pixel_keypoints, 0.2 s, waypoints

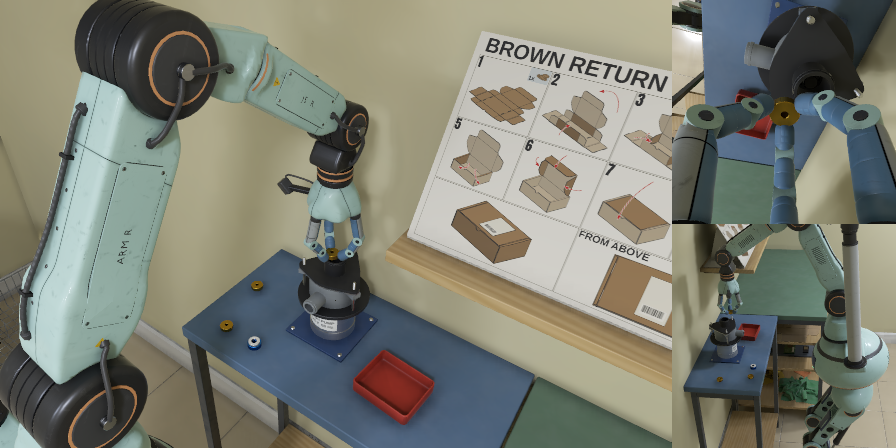R -7 47 954, -3 81 59, 77 -36 53, 21, tips 0 -18 147, 17 9 146, -15 10 147. Base. Camera 834, 4 -80 -59

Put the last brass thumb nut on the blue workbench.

R474450522470537521477526518t500509496i489494495m512492495 B500500500
